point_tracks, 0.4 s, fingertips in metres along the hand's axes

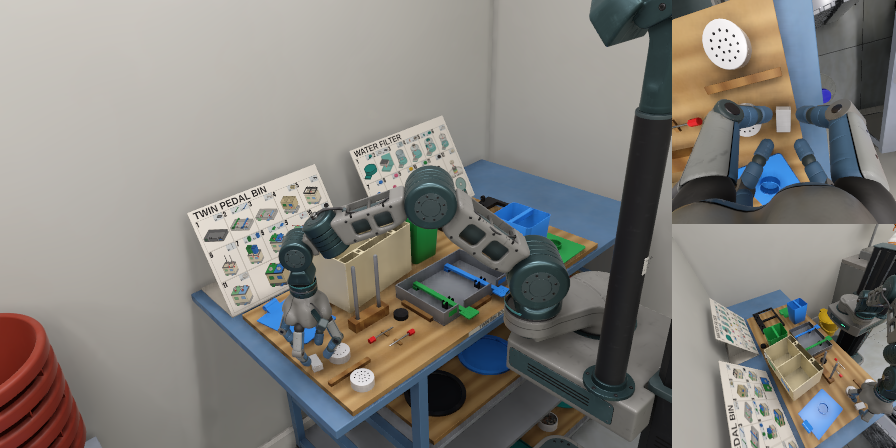R -53 281 1297, 10 88 47, -93 -9 35, 49, tips 0 -34 157, 34 0 157, 0 34 157, -34 0 157. Base. Camera 926, -10 -87 -48
0: (305.1, 304.8, 1.240)
1: (325.8, 350.5, 1.285)
2: (297.7, 345.5, 1.309)
3 thumb: (0.000, -0.034, 0.157)
4 index: (0.034, 0.000, 0.157)
5 middle: (0.000, 0.034, 0.157)
6 ring: (-0.034, 0.000, 0.157)
base: (0.000, 0.000, 0.000)

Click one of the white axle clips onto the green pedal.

0: (305.9, 306.7, 1.244)
1: (326.3, 352.1, 1.289)
2: (298.2, 347.0, 1.313)
